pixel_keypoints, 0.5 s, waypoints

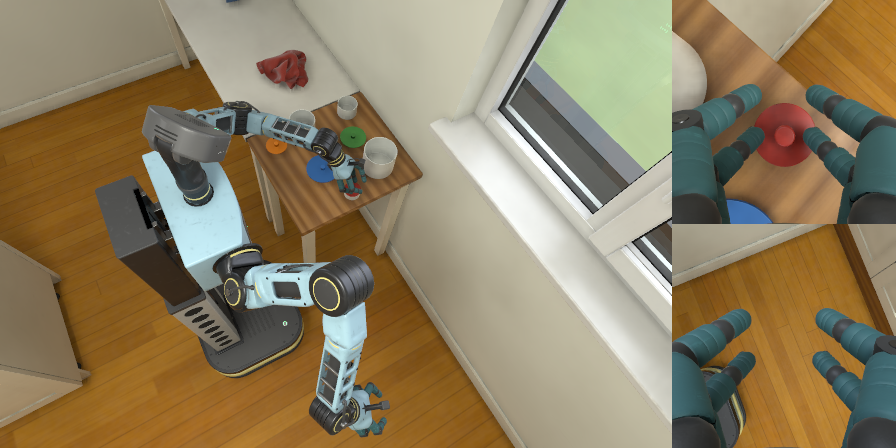R 95 463 1076, 49 32 81, 13 89 -43, 45, tips 19 -31 131, 19 30 131, -19 31 131, -19 -31 131. L 71 -133 1466, 48 53 70, -32 85 -42, 30, tips 19 23 131, 19 -24 131, -19 -24 131, -19 24 131. Base. Camera 2125, 4 -43 -90

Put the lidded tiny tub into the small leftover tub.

R515776500534751501539796498i500500500m500500500r500500500 L503410504517450506521435503t500500500i500500500m500500500r500500500 B500500500
